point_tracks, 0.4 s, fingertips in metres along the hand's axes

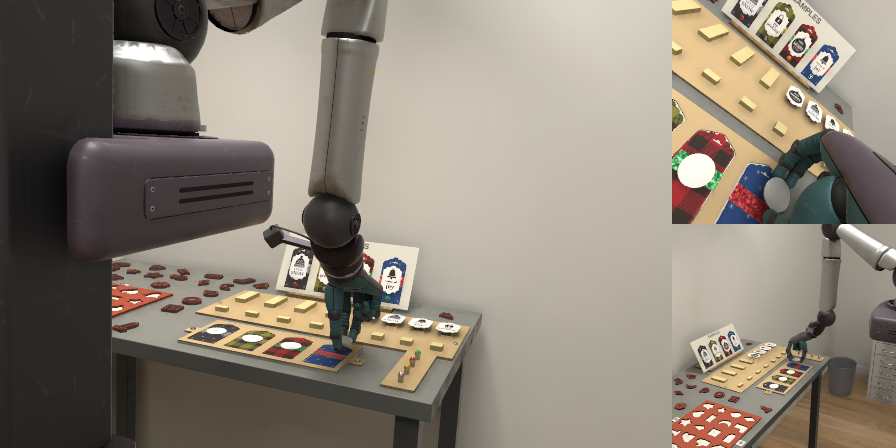R 11 180 975, -4 98 17, 36 -14 92, 30, tips 15 24 125, 24 70 125, 6 68 126, -10 40 64, -22 40 58. Base. Camera 348, 6 -99 -15
0: (345.7, 262.7, 0.954)
1: (336.5, 340.8, 0.952)
2: (347.5, 331.1, 0.998)
3 thumb: (0.015, 0.024, 0.125)
4 index: (0.024, 0.070, 0.125)
5 middle: (0.006, 0.068, 0.126)
6 ring: (-0.010, 0.040, 0.064)
7 little: (-0.022, 0.040, 0.058)
base: (0.000, 0.000, 0.000)

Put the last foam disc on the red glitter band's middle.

0: (332.8, 268.9, 0.949)
1: (323.9, 347.2, 0.947)
2: (334.9, 337.7, 0.991)
3 thumb: (0.016, 0.026, 0.124)
4 index: (0.024, 0.069, 0.125)
5 middle: (0.006, 0.067, 0.124)
6 ring: (-0.010, 0.040, 0.065)
7 little: (-0.021, 0.040, 0.058)
